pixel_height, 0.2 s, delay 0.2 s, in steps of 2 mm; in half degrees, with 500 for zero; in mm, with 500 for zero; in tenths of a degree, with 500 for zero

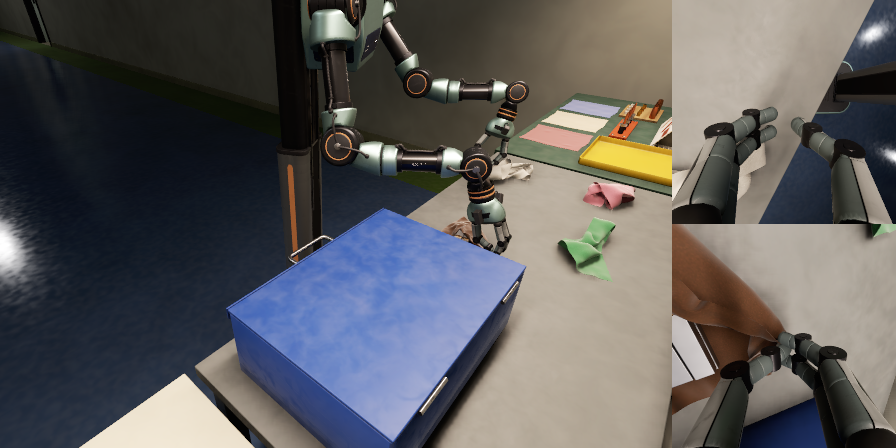R 396 585 794, 32 93 -19, 69 -37 -63, 0, tips 0 -1 144, 12 1 146, -12 -3 145. L 517 542 1261, -29 94 -18, -93 -23 27, 15, tips 0 16 146, 12 -15 147, -12 -16 147. Base. Camera 1458, 0 54 84, 100 0 0

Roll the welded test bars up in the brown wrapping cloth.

R496260426494500494500t500528480i500477486m500481488 L485160458500500500501t500500500i500500500m500500500
